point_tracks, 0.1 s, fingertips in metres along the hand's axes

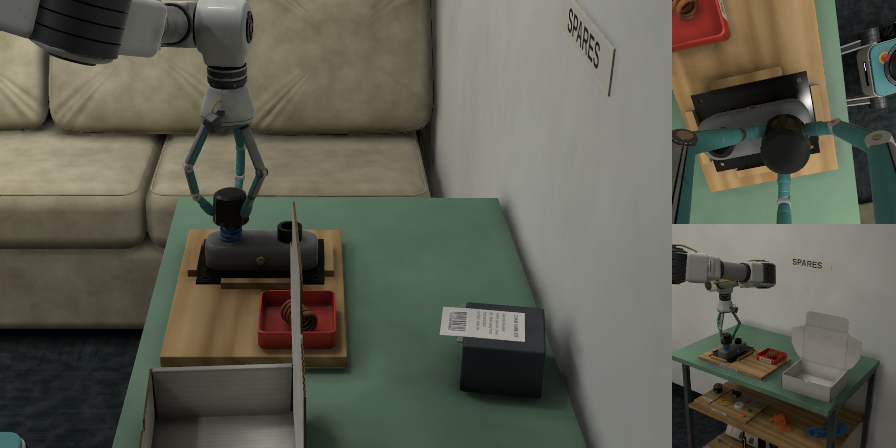R -165 -28 1742, -1 90 44, -76 -29 58, 47, tips 0 -28 198, 26 16 198, -26 15 198. Base. Camera 862, 1 -90 -44
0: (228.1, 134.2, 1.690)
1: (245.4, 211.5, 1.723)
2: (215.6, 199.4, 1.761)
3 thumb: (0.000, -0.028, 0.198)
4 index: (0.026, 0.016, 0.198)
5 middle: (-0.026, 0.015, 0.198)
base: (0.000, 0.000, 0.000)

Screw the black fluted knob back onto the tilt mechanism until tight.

0: (227.6, 134.4, 1.689)
1: (232.5, 212.5, 1.719)
2: (227.1, 198.9, 1.764)
3 thumb: (0.000, 0.006, 0.186)
4 index: (-0.020, -0.013, 0.176)
5 middle: (0.020, -0.011, 0.177)
